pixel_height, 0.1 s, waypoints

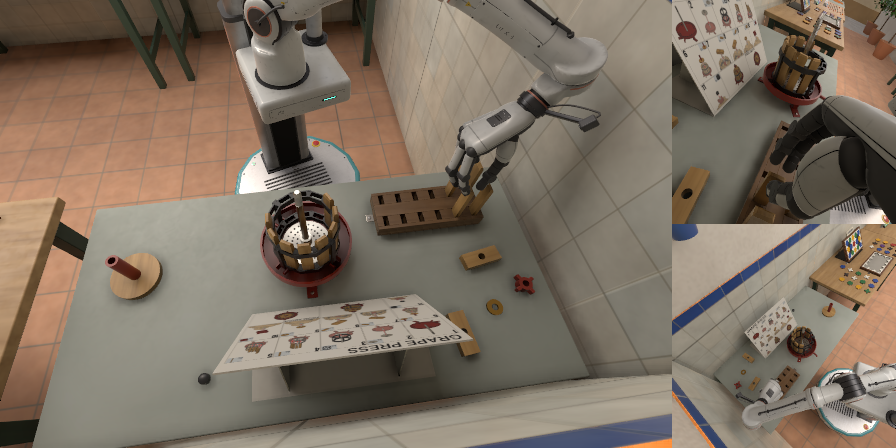R 336 633 456, 3 97 -25, -99 0 -12, 21, tips 21 45 177, 34 87 179, 9 88 178, -14 57 94, -31 55 84. Base. Camera 806, 0 88 48, 100 0 0

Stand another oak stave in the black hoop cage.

R469188154500500499479t500508500i499489499m500490500r500501500l501500500 B500500500
